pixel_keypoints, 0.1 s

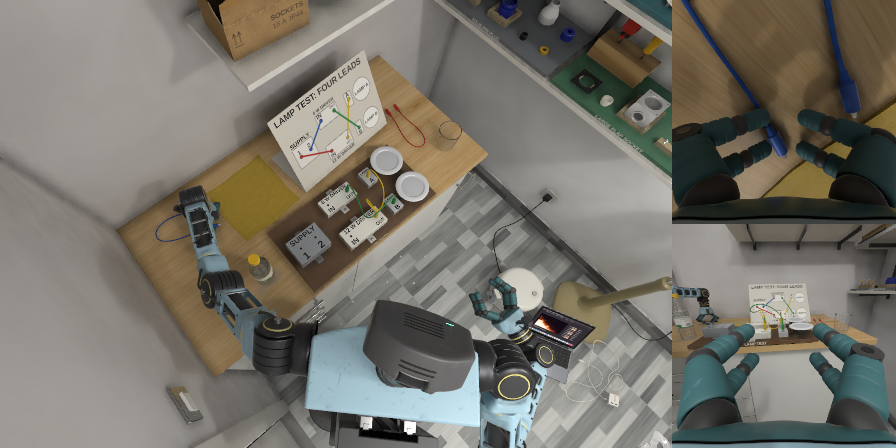R 430 188 1112, -56 -80 18, 82 -53 22, 60, tips 19 -38 131, 19 38 131, -19 38 131, -19 -37 131. L -435 2 1348, -7 35 93, 12 -93 36, 23, tips 19 19 110, 19 -20 109, -19 -20 109, -19 20 109. Base. Camera 1260, 0 -35 -94

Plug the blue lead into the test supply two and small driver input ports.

R675649500636609499659583501t500500500i500500500m500500500r500500500 L365479496376488497372510495t500500500i500500500m500500500r500500500 B500500500
